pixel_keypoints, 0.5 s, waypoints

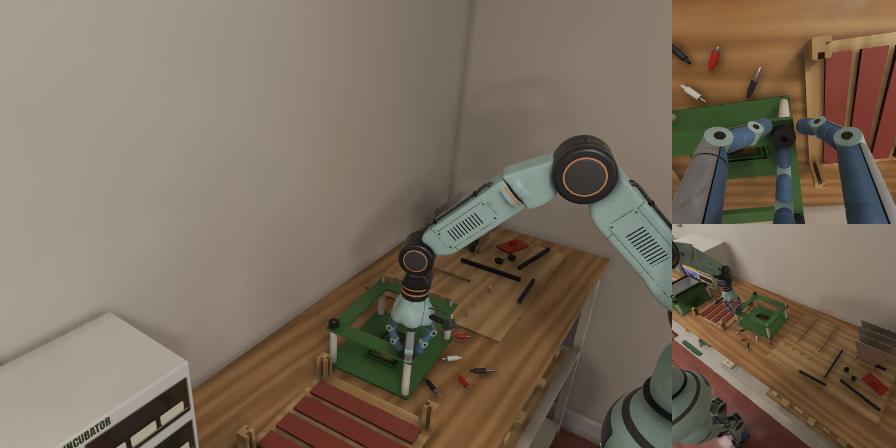R 165 286 1216, -2 90 43, -94 13 -31, 33, tips 0 -24 147, 22 12 146, -21 12 147. Base. Camera 1739, 2 -90 -44

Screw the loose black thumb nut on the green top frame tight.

R576621500572678510571696490t500500500i500500500m500500500 B500500500
